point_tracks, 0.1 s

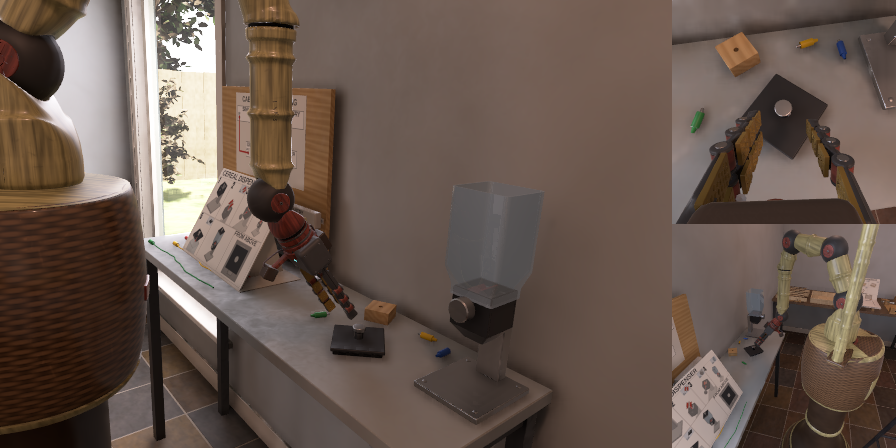R 9 162 999, 44 74 50, 53 23 -81, 52. Camera 511, 5 -97 -25
0: (311.8, 261.2, 0.939)
1: (329.9, 296.5, 1.028)
2: (349.2, 309.6, 0.969)

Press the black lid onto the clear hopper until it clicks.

0: (313.0, 264.6, 0.942)
1: (330.9, 299.5, 1.032)
2: (350.2, 312.7, 0.973)
